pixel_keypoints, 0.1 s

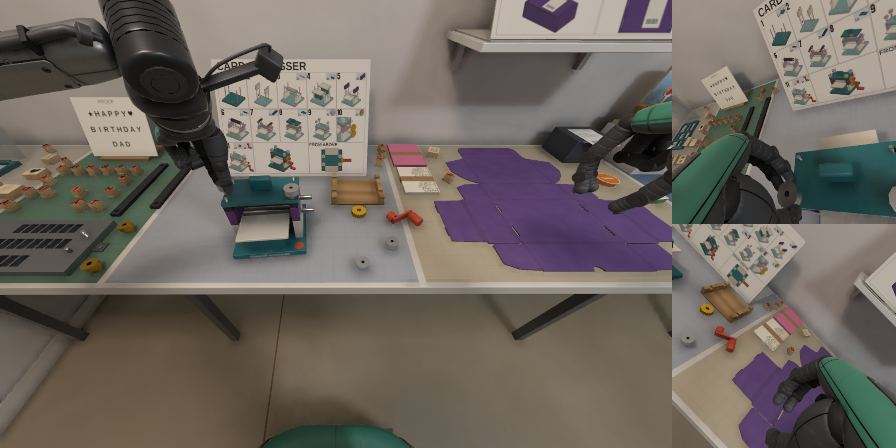R 338 -40 282, 0 70 72, -21 -70 68, 24, tips 15 27 125, 23 66 126, 6 67 126, -10 41 66, -21 39 59. L -191 -74 382, 1 69 72, 57 59 -57, 20, tips 15 -28 124, 23 -62 125, 6 -62 125, -10 -43 56, -22 -42 51. Base. Head 0 32. Camera 389, 0 -69 -72

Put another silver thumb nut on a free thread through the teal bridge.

R872289501787470495748435506t500500500i500500500r500500500l500500499 L349325507384442514381431492t501488497i499507498m500505498r500500500l500500500 B500500500 E501500
